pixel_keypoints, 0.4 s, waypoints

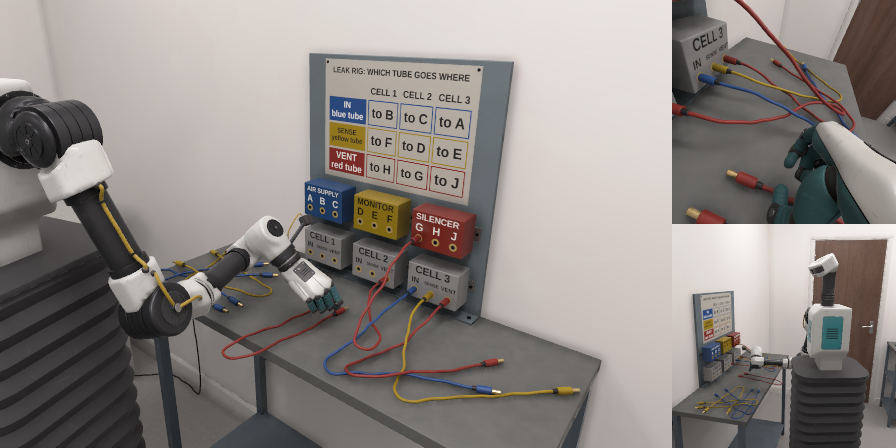R -19 192 1166, 28 76 59, 70 26 -66, 10, tips 17 29 107, 17 65 108, 6 43 74, -10 40 66, -22 39 59. Base. Camera 636, 1 -93 -36

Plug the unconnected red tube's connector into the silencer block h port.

R483581531493629530502638527t499499500i500500500m500500500r500500500l501500500 B500500500
